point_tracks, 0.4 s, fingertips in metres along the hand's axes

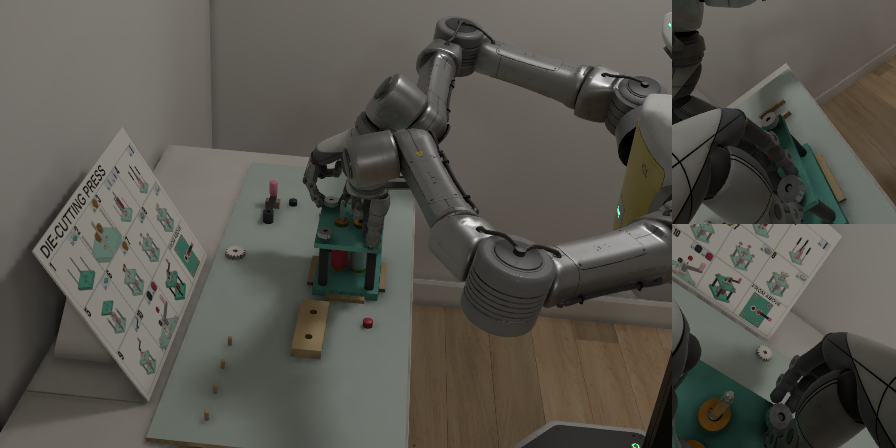R -8 -47 1672, -4 86 51, -99 -11 10, 24, tips 15 31 135, 26 71 135, 7 70 135, -11 44 67. L 64 20 1567, -5 86 51, -4 51 -86, 23, tips 15 -32 134, 27 -72 136, 6 -69 135, -11 -43 67. Base. Camera 958, 5 -86 -51
0: (333.5, 140.1, 1.611)
1: (342.2, 199.1, 1.670)
2: (319.2, 196.6, 1.674)
3 thumb: (0.015, 0.031, 0.135)
4 index: (0.026, 0.071, 0.135)
5 middle: (0.007, 0.070, 0.135)
6 ring: (-0.011, 0.044, 0.067)
10: (376.0, 174.4, 1.505)
11: (370.9, 241.0, 1.549)
12: (371.1, 228.4, 1.585)
13 thumb: (0.015, -0.032, 0.134)
14 index: (0.027, -0.072, 0.136)
15 middle: (0.006, -0.069, 0.135)
16 ring: (-0.011, -0.043, 0.067)
base: (0.000, 0.000, 0.000)

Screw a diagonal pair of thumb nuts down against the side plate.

0: (334.6, 139.2, 1.612)
1: (341.7, 193.4, 1.687)
2: (321.8, 200.0, 1.661)
3 thumb: (0.015, 0.030, 0.133)
4 index: (0.026, 0.074, 0.135)
5 middle: (0.007, 0.073, 0.135)
10: (377.5, 173.4, 1.506)
11: (382.5, 239.5, 1.552)
12: (362.7, 228.0, 1.582)
13 thumb: (0.014, -0.028, 0.134)
14 index: (0.026, -0.073, 0.135)
15 middle: (0.006, -0.074, 0.135)
16 ring: (-0.011, -0.044, 0.067)
base: (0.000, 0.000, 0.001)
